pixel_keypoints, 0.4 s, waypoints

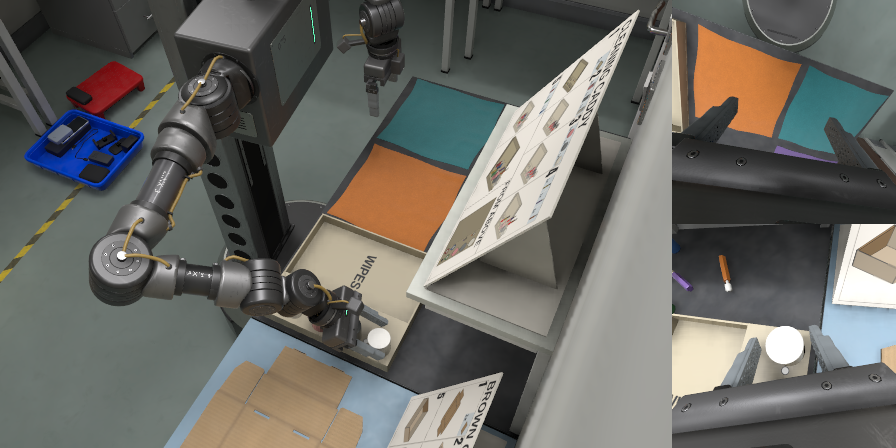R 84 223 1307, 75 47 46, -13 80 -58, 62. L 108 -295 1514, 8 60 80, 39 -76 53, 110. Base. Camera 1253, -8 -60 -80

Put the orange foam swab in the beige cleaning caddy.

R505612483553625483549677485 L545241500
